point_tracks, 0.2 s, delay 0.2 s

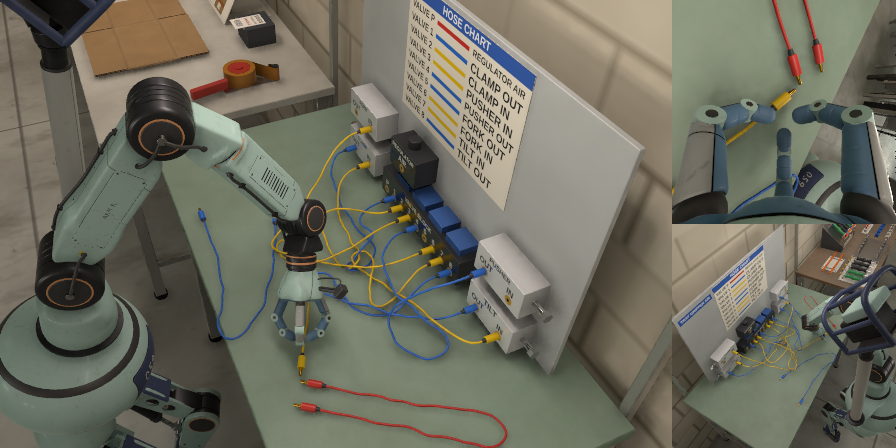R -69 235 1281, -1 99 14, -87 6 -50, 22, tips 0 -19 132, 16 9 132, -16 10 132. Base. Camera 1105, 0 -72 -70
0: (300.3, 282.1, 1.264)
1: (309.5, 339.6, 1.291)
2: (290.7, 342.8, 1.270)
3: (0.000, -0.019, 0.132)
4: (0.016, 0.009, 0.132)
5: (-0.016, 0.010, 0.132)
base: (0.000, 0.000, 0.000)

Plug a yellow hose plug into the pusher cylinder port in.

0: (299.7, 291.7, 1.270)
1: (309.1, 348.8, 1.296)
2: (290.1, 352.1, 1.275)
4: (0.016, 0.010, 0.132)
5: (-0.016, 0.009, 0.132)
